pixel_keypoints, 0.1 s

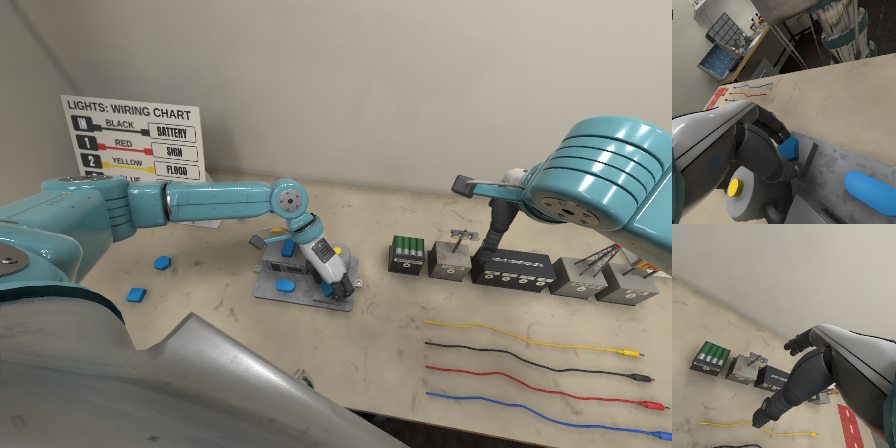R 241 5 438, 0 62 78, 48 -69 55, 96, tips 15 -12 123, 21 106 124, 4 106 125. L -19 136 617, 0 62 78, -76 -51 40, 41, tips 15 -19 124, 21 -75 125, 4 -75 126. Base. Head 29 52. Camera 609, 0 -62 -78

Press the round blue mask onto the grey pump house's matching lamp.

L489545489479575493502603489t500501500i500500500m500500500 B500500500
